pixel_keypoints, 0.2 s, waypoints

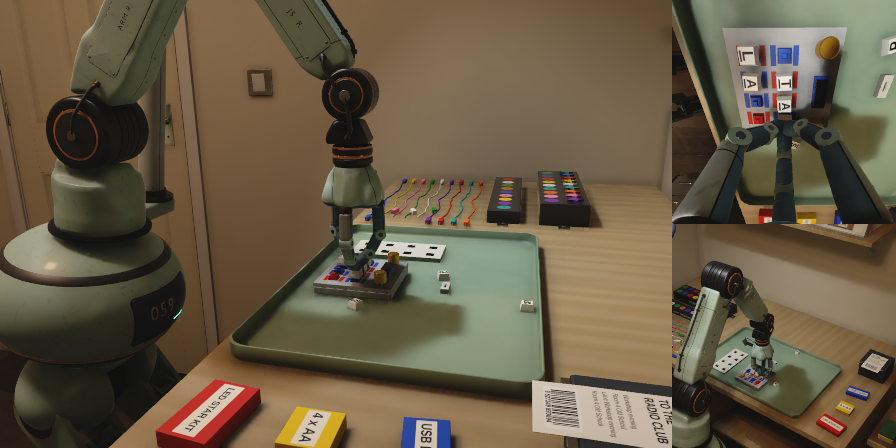R 29 55 885, 3 96 27, 66 18 -73, 0, tips 0 -7 147, 5 3 145, -7 4 146. Base. Camera 352, -4 -96 -27

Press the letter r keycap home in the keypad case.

R526436493522546493531552493t500494499i507504500m496502499 B500500500
